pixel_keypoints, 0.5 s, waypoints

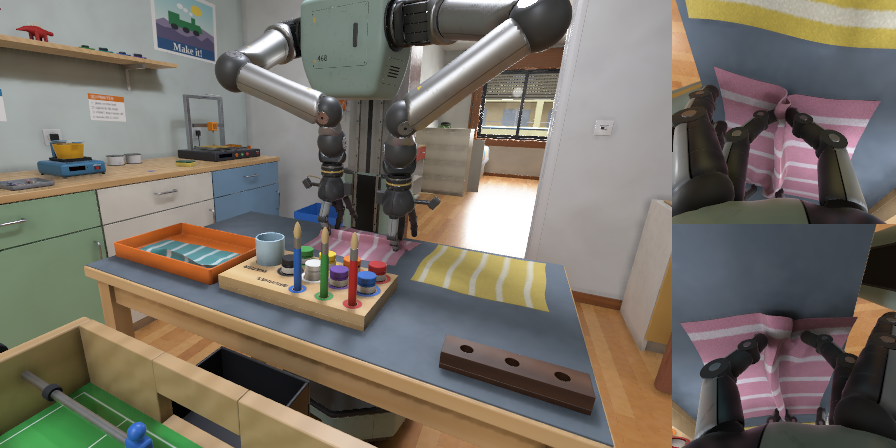R -9 9 988, 0 94 33, 47 -30 83, 38, tips 0 -28 145, 23 101 131, 0 27 147, -23 100 132. L 153 48 887, 4 91 41, -45 38 -81, 0, tips 0 9 146, 23 -78 145, 0 -8 147, -23 -78 145. Base. Camera 318, 2 -96 -29

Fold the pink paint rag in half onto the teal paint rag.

R496444502490511498500501505t500499500i500502498m500500499r500502498 L561460500558530497561523504t500481491i500500500m500526486r500500500 B500500500
